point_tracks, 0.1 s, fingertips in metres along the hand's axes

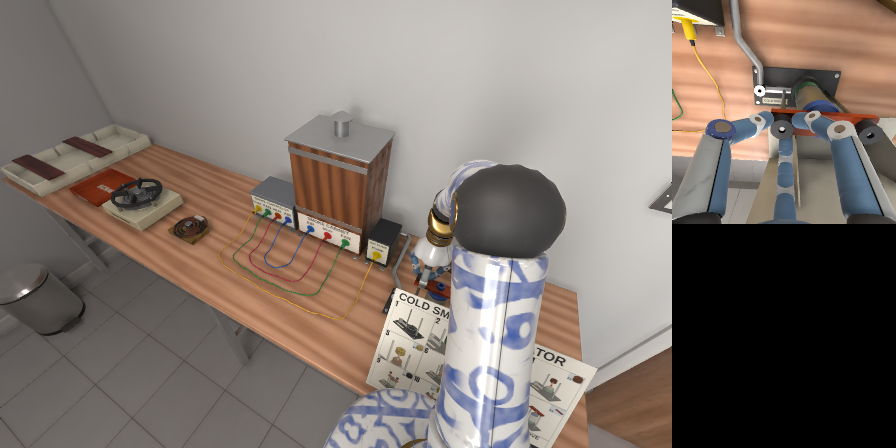R 237 141 766, -2 72 69, 57 58 -59, 26, tips 0 -22 147, 16 10 147, -17 13 147. Base. Camera 1609, 0 -73 -69
0: (434.4, 245.6, 0.683)
1: (416.6, 269.5, 0.780)
2: (429.4, 281.2, 0.753)
3 thumb: (0.000, -0.022, 0.147)
4 index: (0.016, 0.010, 0.147)
5 middle: (-0.017, 0.013, 0.147)
base: (0.000, 0.000, 0.000)

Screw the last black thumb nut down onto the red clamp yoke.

0: (434.2, 245.7, 0.683)
1: (415.8, 268.8, 0.781)
2: (430.0, 281.9, 0.751)
3 thumb: (0.000, -0.025, 0.147)
4 index: (0.020, 0.012, 0.147)
5 middle: (-0.019, 0.013, 0.147)
